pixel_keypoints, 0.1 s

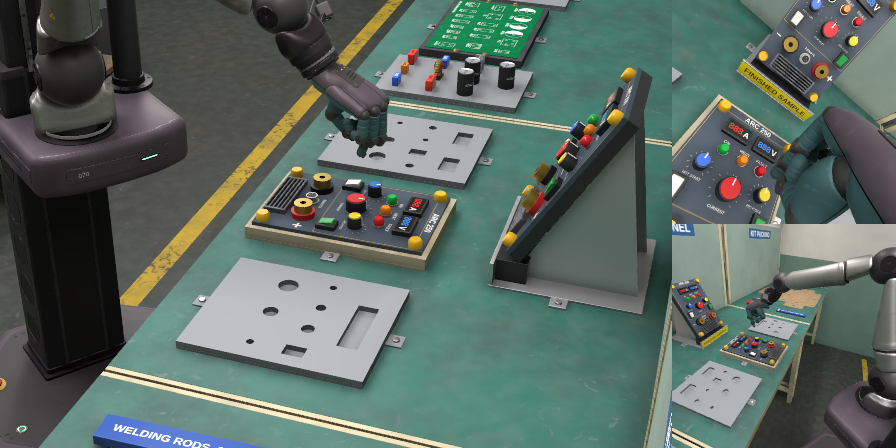R 36 -106 1611, 0 86 51, 94 17 -28, 0, tips 21 44 80, 18 47 124, 6 44 74, -10 40 66, -22 39 59. Base. Camera 870, 0 -86 -51

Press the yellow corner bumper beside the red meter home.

R476284485469399486482402486t499500500i500500500m500500500r500499500l500500500
